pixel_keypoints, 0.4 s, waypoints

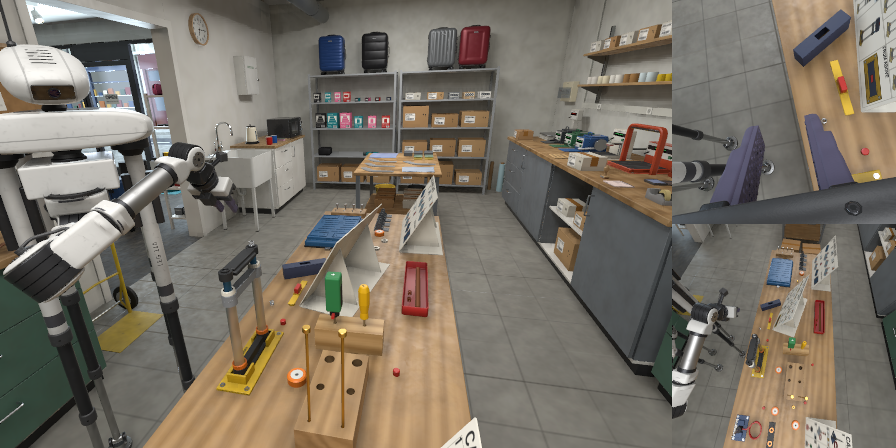R -320 -48 1029, 17 50 85, 97 5 -23, 34. Base. Camera 685, -3 -94 -35

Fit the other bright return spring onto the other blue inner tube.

R372438500 B446497500
